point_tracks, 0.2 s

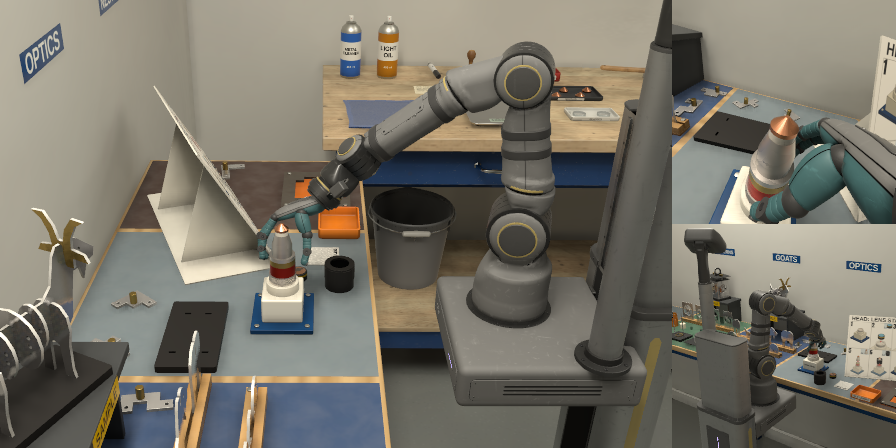R -91 56 1342, -14 99 -2, -97 -13 23, 62, tips 12 1 104, 18 77 105, 3 76 105. Base. Camera 1648, 1 -88 -47
0: (292.4, 187.2, 1.344)
1: (305.3, 258.5, 1.333)
2: (260.6, 251.8, 1.351)
3: (0.012, 0.001, 0.104)
4: (0.018, 0.077, 0.105)
5: (0.003, 0.076, 0.105)
base: (0.000, 0.000, 0.000)

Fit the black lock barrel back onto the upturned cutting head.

0: (297.8, 149.7, 1.346)
1: (312.3, 220.6, 1.336)
2: (266.1, 214.8, 1.354)
3: (0.012, 0.000, 0.104)
4: (0.018, 0.079, 0.105)
5: (0.004, 0.079, 0.105)
